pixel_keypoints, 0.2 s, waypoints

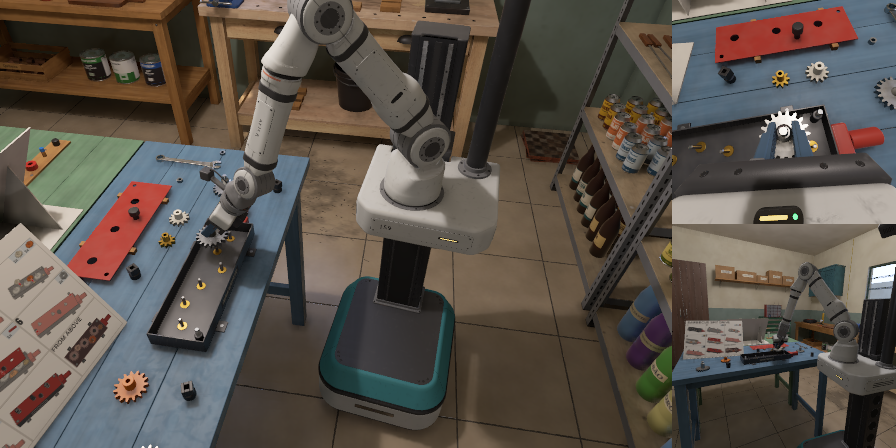R -310 10 1174, -60 46 65, 25 -66 70, 21. Base. Camera 898, 1 -73 -68

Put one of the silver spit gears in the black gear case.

R396472504371513507376501500 B500500500
